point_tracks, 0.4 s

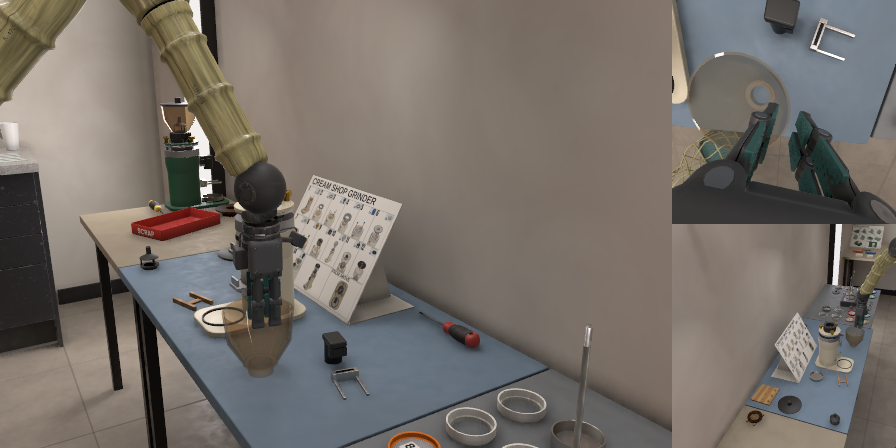R -128 158 1085, -1 95 32, 31 31 -90, 26. Base. Camera 594, -1 -96 -27
0: (261.1, 248.9, 1.047)
1: (260.6, 306.0, 1.106)
2: (265.8, 317.3, 1.065)
base: (0.000, 0.000, 0.000)

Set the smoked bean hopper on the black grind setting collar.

0: (261.6, 262.6, 1.053)
1: (261.1, 318.6, 1.112)
2: (266.3, 330.3, 1.071)
